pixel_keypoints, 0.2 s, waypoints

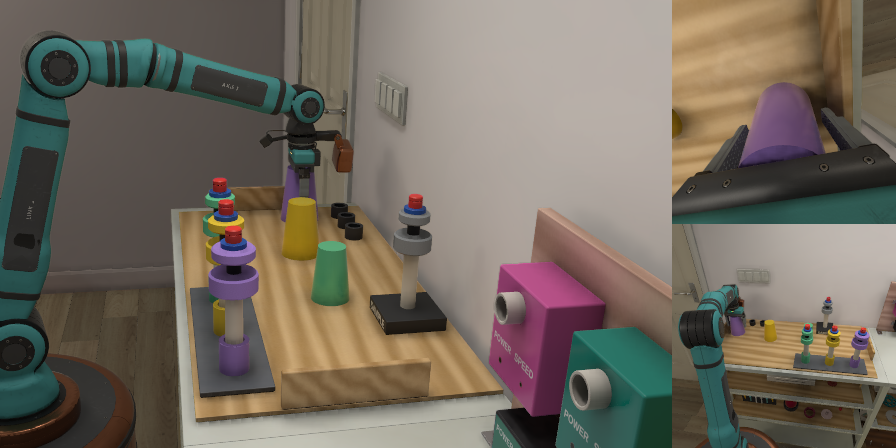R -87 -68 1834, -4 94 33, -20 -33 92, 99. Base. Camera 1436, 4 -94 -33

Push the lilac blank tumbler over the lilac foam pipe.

R465385500466466507461448494 B500500500
